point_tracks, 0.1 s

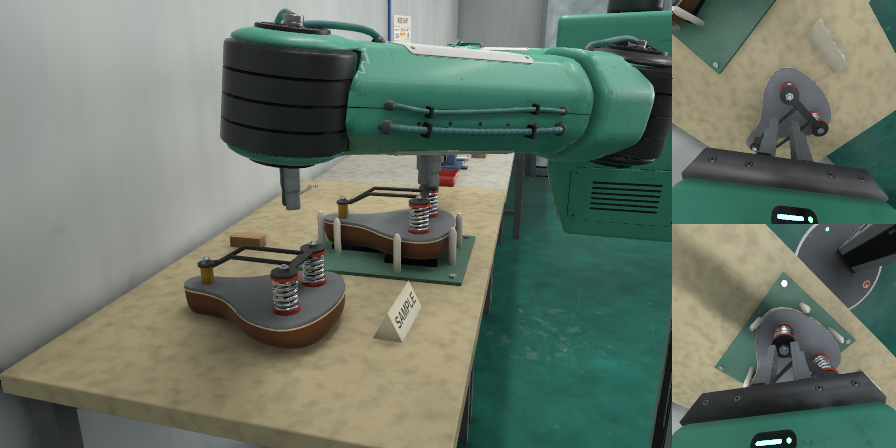R 181 -88 1131, 4 95 30, 52 24 -82, 20. L -67 -37 861, 3 95 31, 29 29 -91, 17. Base. Camera 414, -3 -95 -31
0: (428.4, 116.5, 1.095)
1: (421.0, 176.3, 1.148)
2: (434.2, 180.0, 1.115)
10: (285.2, 117.4, 0.823)
11: (292.7, 201.6, 0.844)
12: (287.2, 195.3, 0.878)
base: (0.000, 0.000, 0.000)

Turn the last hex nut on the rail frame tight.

0: (428.6, 116.1, 1.094)
1: (424.5, 176.9, 1.139)
2: (431.1, 178.8, 1.122)
10: (285.1, 117.6, 0.823)
11: (292.6, 201.7, 0.843)
12: (287.2, 195.5, 0.878)
